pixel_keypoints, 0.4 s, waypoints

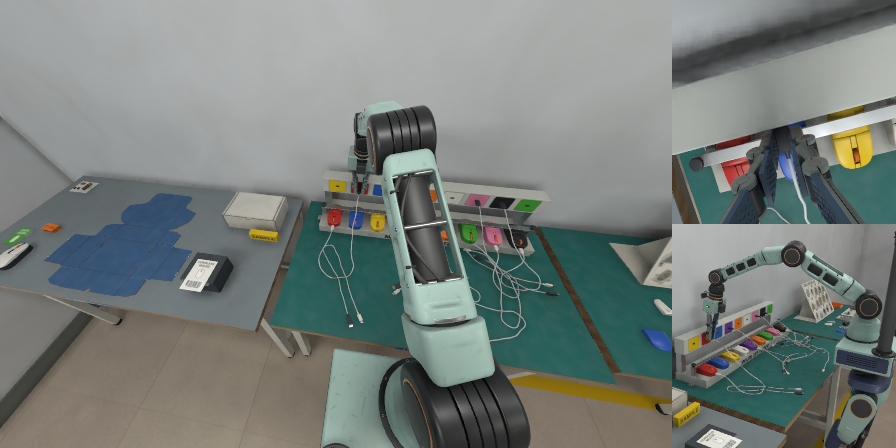R 94 -142 895, 2 54 84, 99 13 -10, 15. Base. Camera 771, 0 -65 -76

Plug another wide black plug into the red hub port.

R525409512520441511526442513 B500500500
